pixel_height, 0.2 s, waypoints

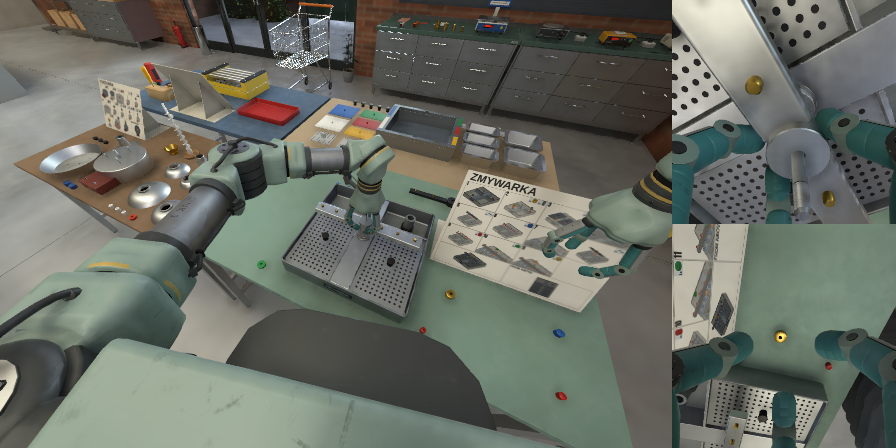R 450 372 225, 0 100 0, -66 0 -75, 48, tips 0 -32 147, 28 16 147, -28 16 147. L 83 531 426, 1 100 -1, 43 1 90, 35, tips 0 32 146, 14 -15 143, -18 -16 143. Base. Camera 661, 0 78 63, 100 0 0

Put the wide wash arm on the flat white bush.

R570254288501500500501t500500500i500500500m499499500 L362229103500500500485t500482494i492511495m506509496 B500500499
